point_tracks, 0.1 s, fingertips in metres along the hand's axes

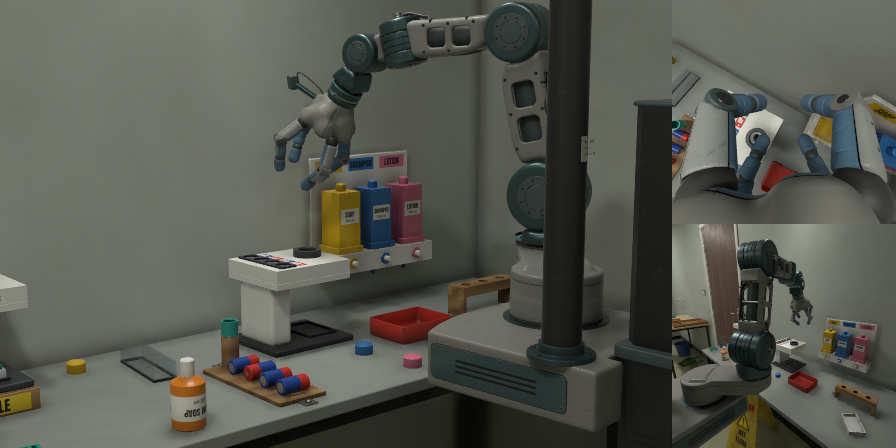R -65 -105 1944, -46 76 46, 84 20 51, 66, tips 0 -43 158, 42 0 158, 0 42 158, -43 0 158. Base. Camera 528, -1 -99 -16
0: (330.0, 116.3, 1.889)
1: (280.8, 162.2, 1.922)
2: (319.9, 172.7, 1.966)
3 thumb: (0.000, -0.043, 0.158)
4 index: (0.042, 0.000, 0.158)
5 middle: (0.000, 0.042, 0.158)
6 ring: (-0.043, 0.000, 0.158)
base: (0.000, 0.000, 0.000)

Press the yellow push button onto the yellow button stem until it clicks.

0: (309.8, 122.7, 1.855)
1: (261.1, 173.1, 1.873)
2: (296.1, 178.2, 1.934)
3 thumb: (0.000, -0.043, 0.157)
4 index: (0.043, 0.000, 0.157)
5 middle: (0.000, 0.043, 0.158)
6 ring: (-0.043, 0.000, 0.157)
